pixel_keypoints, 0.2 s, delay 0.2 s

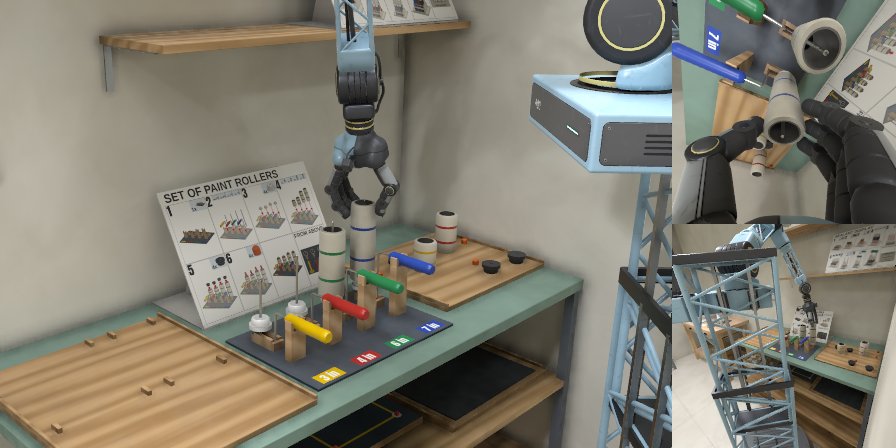R 61 -43 1776, 6 87 49, -93 -13 35, 50, tips 0 -37 176, 30 31 178, 0 36 178, -30 31 178. Base. Camera 750, 1 -95 -32

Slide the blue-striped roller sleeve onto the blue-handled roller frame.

R524402502539478504515473500t500504499i500501500m500495499r500501500
